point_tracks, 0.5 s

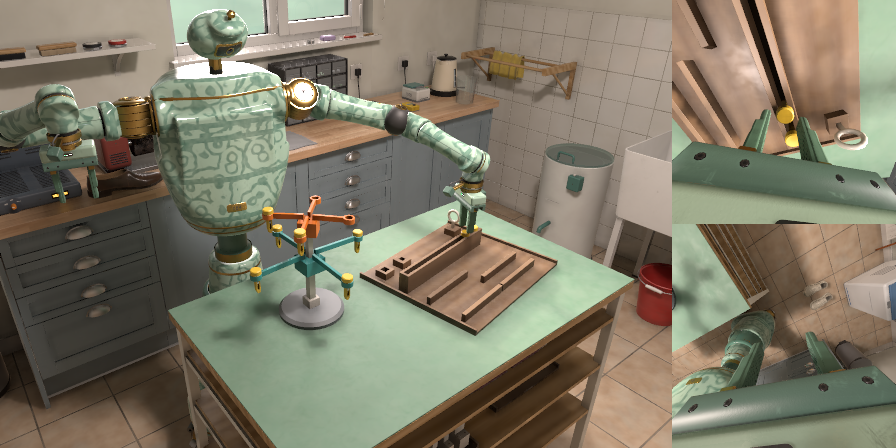R -595 -68 1291, 0 88 48, -93 18 -33, 60. L 400 4 1709, 1 89 46, -27 -44 85, 37. Base. Camera 904, -1 -88 -47
0: (65.8, 144.5, 1.234)
1: (96.3, 190.8, 1.304)
2: (59.0, 196.4, 1.278)
10: (469.6, 188.5, 1.653)
11: (461.2, 220.3, 1.733)
12: (470.0, 228.6, 1.684)
base: (0.000, 0.000, 0.000)

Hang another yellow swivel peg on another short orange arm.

10: (468.6, 193.5, 1.662)
11: (460.2, 224.9, 1.742)
12: (469.0, 233.3, 1.693)
